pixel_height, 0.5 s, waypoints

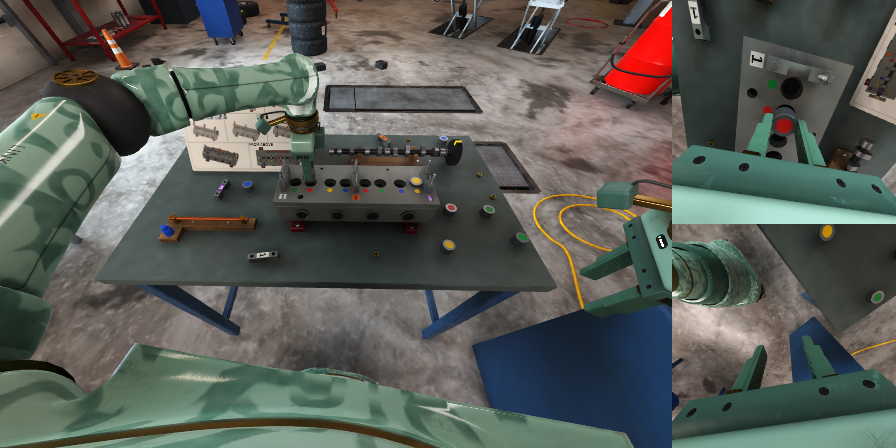R 370 311 114, 0 100 -1, 49 1 87, 51. L -71 387 459, 0 100 0, 1 0 100, 32. Base. Camera 530, 0 80 59, 100 0 0

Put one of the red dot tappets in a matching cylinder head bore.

R596288219 L309176121500500500490
